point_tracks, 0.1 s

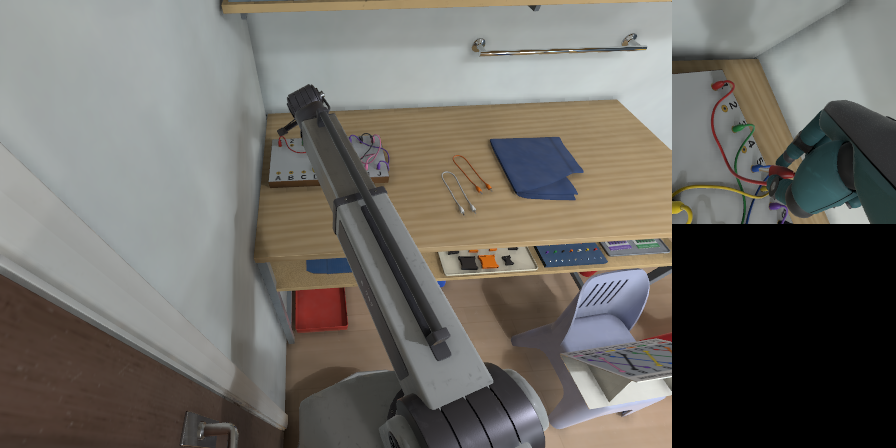R -68 -287 977, 30 39 87, -39 -78 49, 0, tips 15 40 122, 16 63 122, 7 33 74, -8 30 67, -17 31 59. Base. Head -5 53. Camera 1606, 0 -60 -80
0: (297.2, 102.0, 0.873)
1: (314.2, 132.2, 0.973)
2: (311.9, 128.0, 0.982)
3: (0.015, 0.040, 0.122)
4: (0.016, 0.063, 0.122)
5: (0.007, 0.033, 0.074)
6: (-0.008, 0.030, 0.067)
7: (-0.017, 0.031, 0.059)
base: (0.000, 0.000, 0.000)
head: (-0.081, 0.929)

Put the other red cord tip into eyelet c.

0: (294.7, 110.5, 0.878)
1: (315.7, 136.2, 0.977)
2: (312.9, 132.2, 0.987)
3: (0.016, 0.046, 0.120)
4: (0.017, 0.057, 0.121)
5: (0.007, 0.033, 0.075)
6: (-0.008, 0.030, 0.066)
7: (-0.016, 0.031, 0.061)
